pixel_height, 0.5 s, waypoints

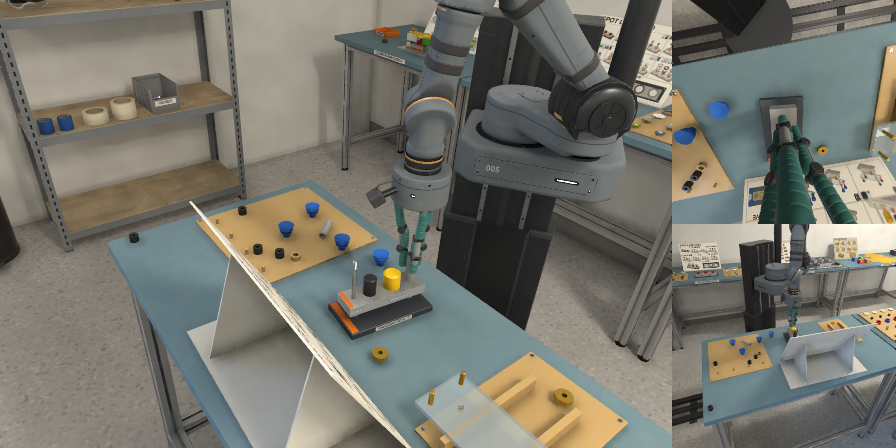R 154 587 796, 0 100 0, 92 0 -38, 16. Base. Camera 678, 1 54 84, 100 -2 0

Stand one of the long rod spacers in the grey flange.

R410261090500500500512 B500500500
